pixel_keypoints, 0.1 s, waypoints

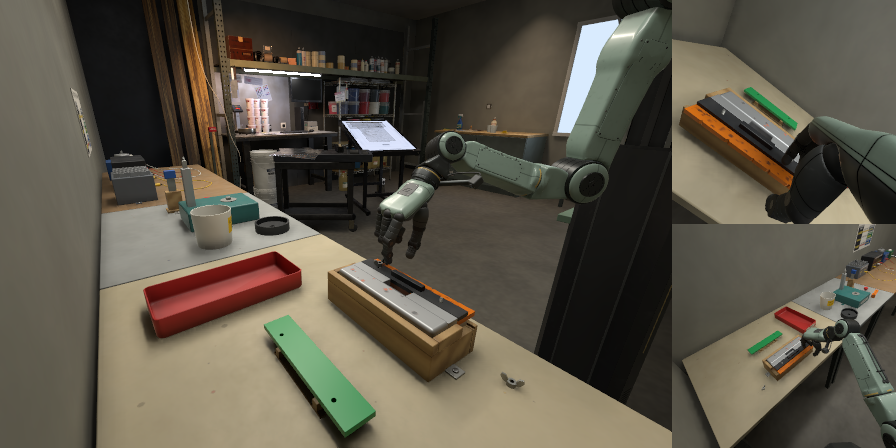R 141 67 688, -9 96 28, -81 10 -58, 31, tips 19 21 149, 20 91 150, 8 52 89, -14 48 80. Base. Camera 395, 0 -94 -34

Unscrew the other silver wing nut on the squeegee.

R559462519559537515545541521t500499500i500496500m500500499r500500499 B499500500
